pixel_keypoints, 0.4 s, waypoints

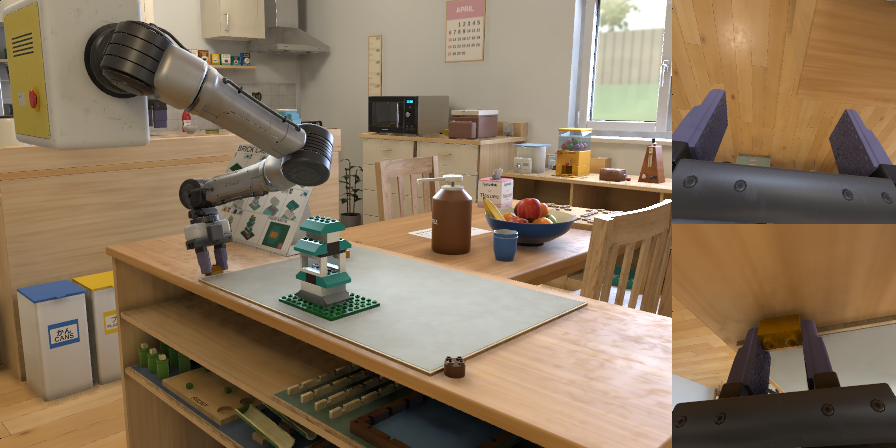R -283 99 1482, 19 98 -4, 77 -13 62, 30. L -547 -302 1911, 1 98 20, 62 15 -77, 94. Base. Camera 413, -1 -98 -20

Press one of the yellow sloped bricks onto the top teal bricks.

R373446484374525488390522483 B500500500
